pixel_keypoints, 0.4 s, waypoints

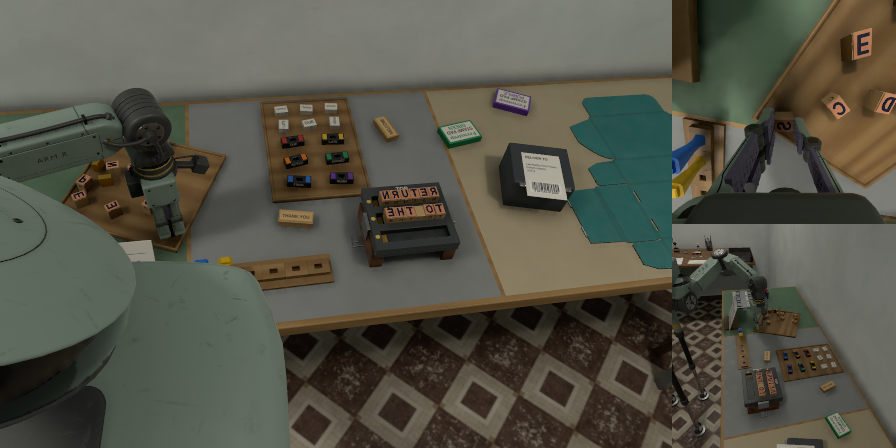R -300 -5 1013, -7 60 80, -37 -76 53, 23. Base. Camera 865, 7 -60 -80

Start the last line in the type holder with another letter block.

R327390447340476452339451452
